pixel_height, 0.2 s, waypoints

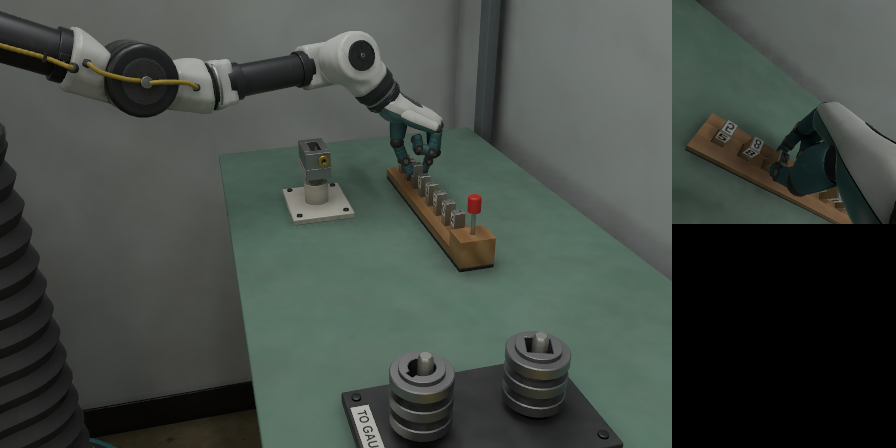R 119 396 994, 4 100 0, 98 -4 18, 2, tips 15 34 124, 16 60 125, 7 44 68, -10 40 60, -21 40 54. Base. Camera 452, -2 45 89, 100 4 0

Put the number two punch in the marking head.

R410147090500499500498t502517494i503482493m500500499r500501498l500501499 B500500501
